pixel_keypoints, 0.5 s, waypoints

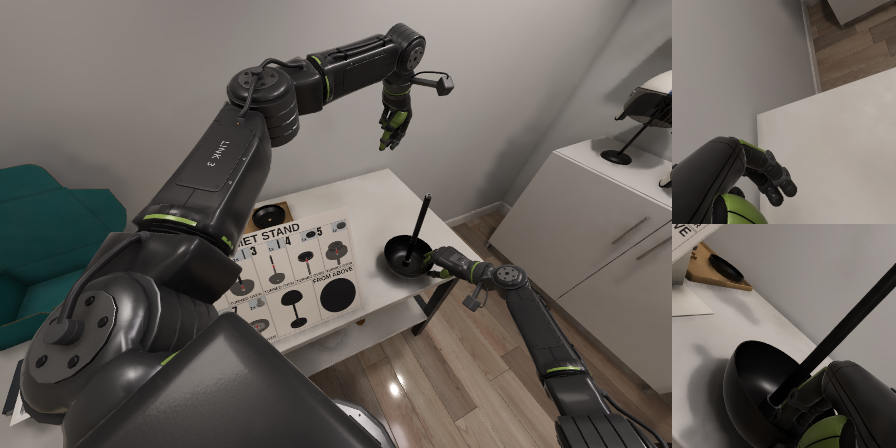R 275 140 726, -22 43 87, -57 -79 24, 0, tips 14 38 124, 22 50 124, 6 52 126, -10 43 56, -22 41 51. L 136 -212 642, -31 74 59, -57 35 -74, 32, tips 15 -23 124, 24 -70 125, 6 -71 125, -10 -40 66, -21 -39 60. Base. Head 37 46. Camera 674, 0 -69 -73

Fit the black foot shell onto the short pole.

R615550500593574499586562502t501510497i498492497m500496498r500500500l500500500 L523313579510384562510378557t500499500i500500500m500500500r500500499l499500500 B500500500
